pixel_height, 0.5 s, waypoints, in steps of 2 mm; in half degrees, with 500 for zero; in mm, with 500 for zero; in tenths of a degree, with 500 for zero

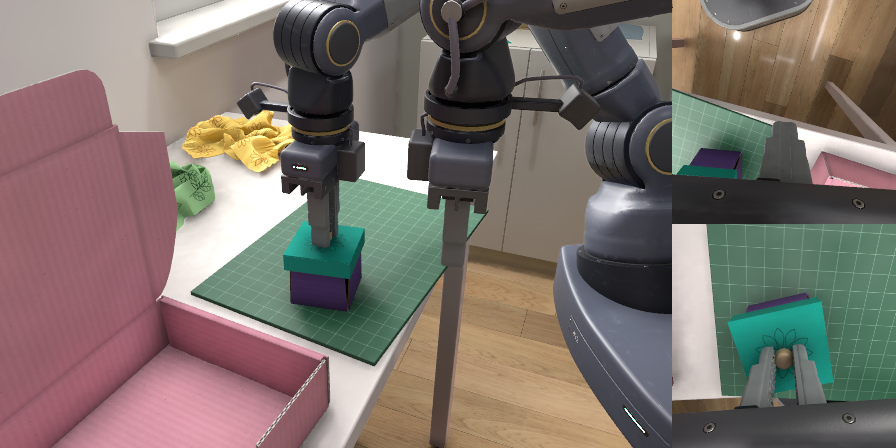R -21 364 600, 0 100 0, 38 0 93, 15. L 103 308 467, 0 100 0, -23 0 -97, 0. Base. Camera 1236, -1 51 86, 100 2 0

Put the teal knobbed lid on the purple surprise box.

R324230436500500500540 L452250464500500500501 B500500500
